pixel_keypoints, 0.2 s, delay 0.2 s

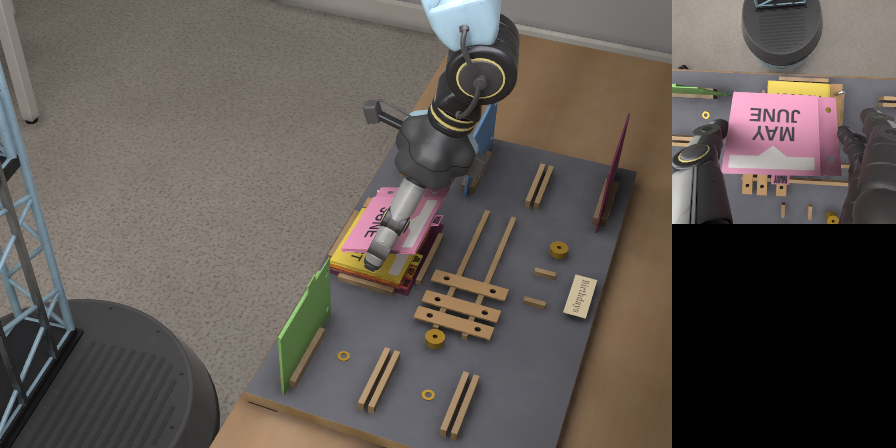R 85 -12 1321, -30 64 70, 38 -59 71, 146, tips 0 -86 176, 30 105 171, 0 83 178, -30 106 171. Camera 1002, -1 -74 -67

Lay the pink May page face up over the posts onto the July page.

R600407535531526542571428528t500504501i500500500m500494501r500501499
